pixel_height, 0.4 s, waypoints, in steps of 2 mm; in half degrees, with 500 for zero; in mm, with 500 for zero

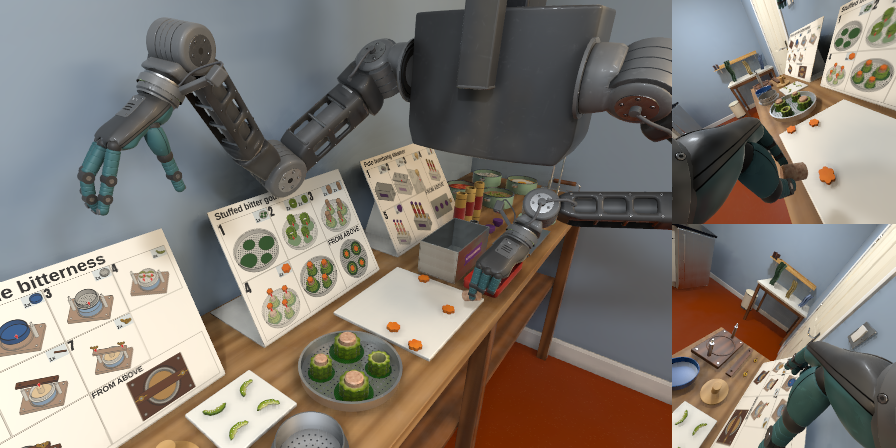R -278 203 574, 0 100 0, -63 0 -77, 96, tips 15 -12 123, 21 106 124, 4 106 125, -13 107 122. L 308 503 786, -21 97 10, 70 7 71, 9, tips 15 -30 124, 15 -64 125, 7 -45 63, -10 -43 56. Camera 1427, 0 40 92, 100 0 0

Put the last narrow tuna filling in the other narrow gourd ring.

R141193612t500500500i500500500r500500500 L452302462475507478491t501489497i502512497m500500500r500500500
